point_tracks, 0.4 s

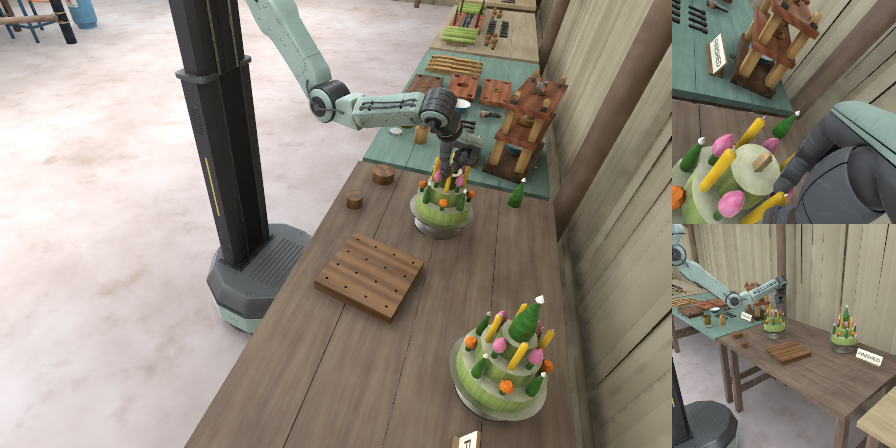R 329 -152 1098, 0 73 68, 85 -36 38, 4, tips 19 39 149, 21 72 151, 8 53 78, -14 51 69. Base. Camera 847, 2 -75 -66
0: (460.2, 131.4, 1.016)
1: (447.8, 170.5, 1.093)
2: (454.2, 167.9, 1.102)
3: (0.019, 0.039, 0.149)
4: (0.021, 0.072, 0.151)
5: (0.008, 0.053, 0.078)
6: (-0.014, 0.051, 0.069)
base: (0.000, 0.000, 0.000)

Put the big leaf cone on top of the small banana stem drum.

0: (460.3, 131.2, 1.015)
1: (447.1, 170.7, 1.092)
2: (455.0, 167.4, 1.103)
3: (0.019, 0.035, 0.149)
4: (0.020, 0.078, 0.151)
5: (0.008, 0.050, 0.085)
6: (-0.014, 0.049, 0.078)
